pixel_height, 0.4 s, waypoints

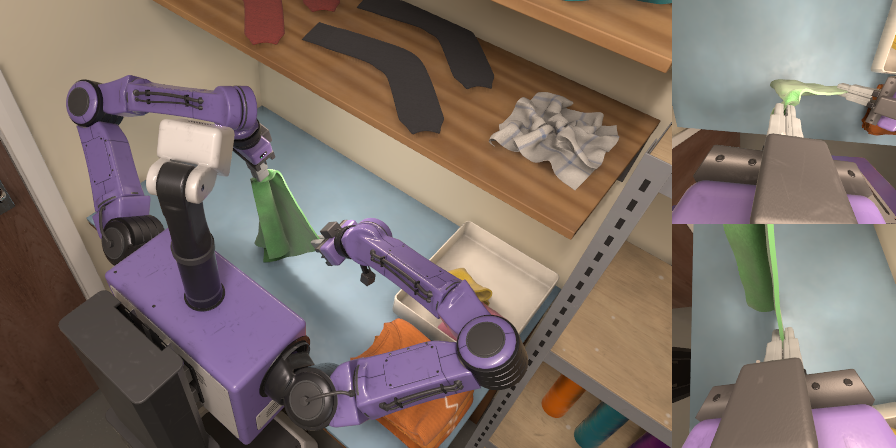R 6 1014 799, -45 72 53, 64 -15 75, 5. L -127 867 871, 15 97 19, 70 3 -71, 4. Base. Camera 1189, 3 76 65, 100 -4 0

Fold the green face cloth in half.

R327241199493504480495 L261171315512539505502 B500500500
